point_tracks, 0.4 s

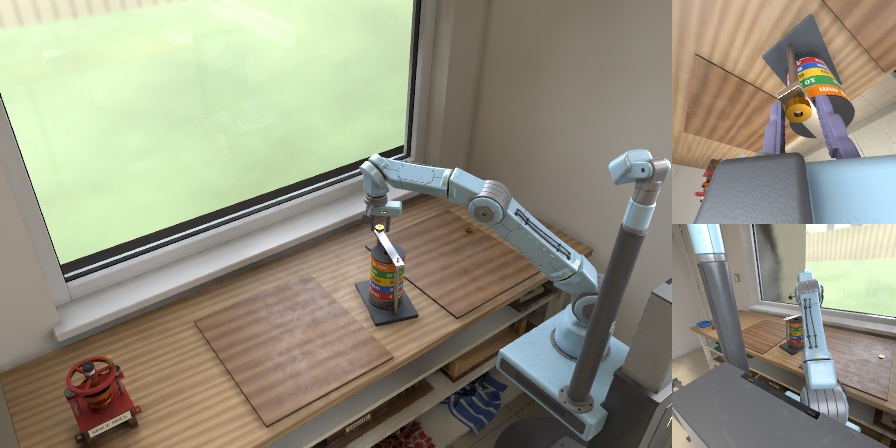R 119 9 1776, 1 83 55, 99 7 -12, 32. Base. Camera 1241, -1 -83 -56
0: (375.1, 192.1, 1.710)
1: (365.5, 225.4, 1.779)
2: (382.5, 226.5, 1.773)
base: (0.000, 0.000, 0.000)

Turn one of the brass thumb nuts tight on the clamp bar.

0: (376.4, 194.3, 1.699)
1: (369.6, 231.7, 1.750)
2: (381.3, 224.8, 1.780)
